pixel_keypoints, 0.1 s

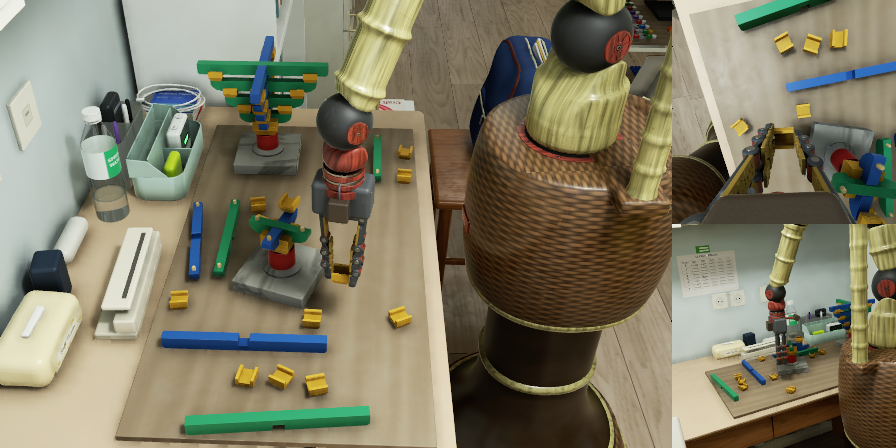R 10 73 1262, -1 80 60, -98 -12 15, 29. Camera 955, 0 -79 -61

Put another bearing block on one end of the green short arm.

R490439496496530497483527495
